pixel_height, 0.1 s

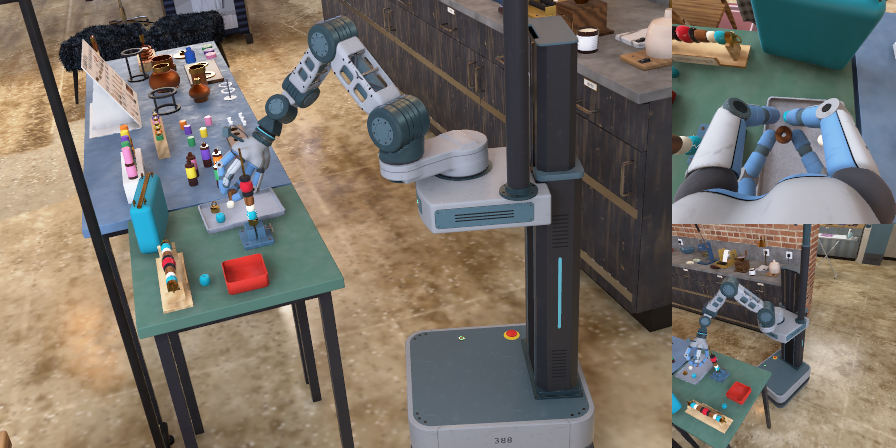R -406 915 1961, -65 71 -27, 20 50 84, 28, tips 0 -21 155, 17 0 153, 0 27 156, -28 0 157. Base. Camera 1013, -6 47 88, 99 12 0

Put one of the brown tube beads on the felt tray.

R229200062500500500485t500500500i499500499m500490496r510500496 B500500500
